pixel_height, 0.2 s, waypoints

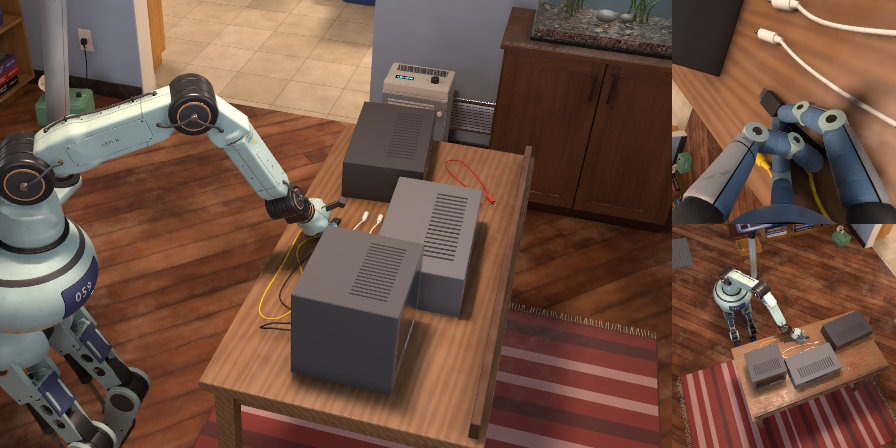R 31 1293 1787, 45 68 58, -21 71 -67, 12, tips 0 27 100, 5 -1 142, -10 1 145. Base. Camera 1307, 2 58 81, 100 -3 0

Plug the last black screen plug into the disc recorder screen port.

R330222024499502501499t500500500i486499491m514497493
